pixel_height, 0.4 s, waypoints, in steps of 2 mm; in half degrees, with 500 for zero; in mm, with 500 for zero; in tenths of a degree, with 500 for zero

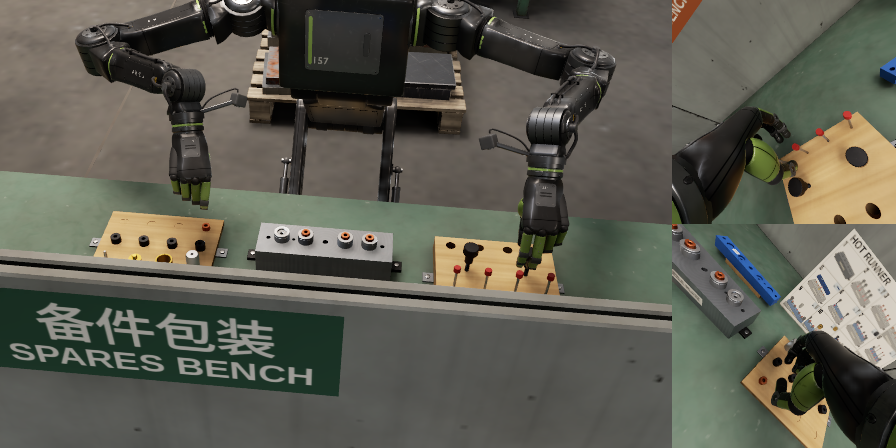R -221 980 1117, 0 100 0, 18 0 -98, 13, tips 17 27 106, 17 67 108, 7 44 74, -9 40 66, -22 39 59. L 370 929 949, 0 100 0, 7 0 100, 37, tips 15 -21 124, 24 -73 125, 6 -72 125, -10 -40 66, -21 -39 59. Base. Camera 1869, 3 68 73, 100 -4 0

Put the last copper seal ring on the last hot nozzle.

R204230403500500500501t501501500i500499500m499500500r499501500l500500500 L523251470500500500499t500500500i500500500m500500500r500500500l500500500 B500500500
